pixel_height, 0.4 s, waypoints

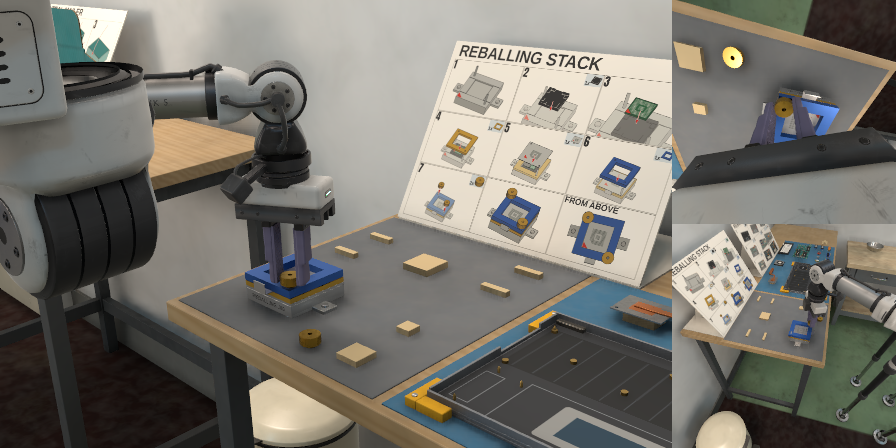R -77 415 969, 0 100 0, -93 0 36, 24. Base. Camera 471, -2 34 94, 100 5 0

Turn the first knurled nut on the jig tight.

R289272055499597499510 B500500500
